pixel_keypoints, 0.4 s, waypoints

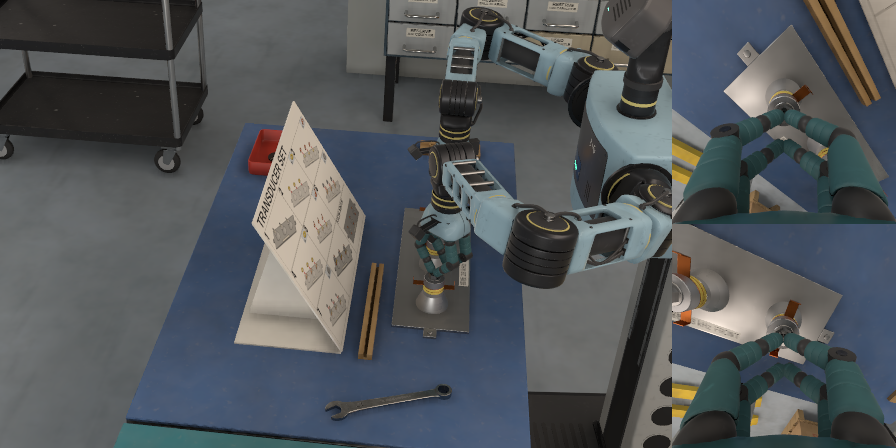R 226 -58 1953, -2 82 58, -26 -56 78, 0, tips 19 -9 128, 19 7 128, -19 5 127, -19 -5 127. L 192 76 1764, -2 81 58, -69 -43 58, 0, tips 18 8 128, 19 -8 128, -19 -5 127, -19 5 127. Base. Camera 1164, 2 -82 -58

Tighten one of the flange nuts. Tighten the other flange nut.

R615385496609466496611459495t499516492i500476485m500479487r500521487 L612488495605564496607573494t500485493i500525485m500522486r500478486 B500500500
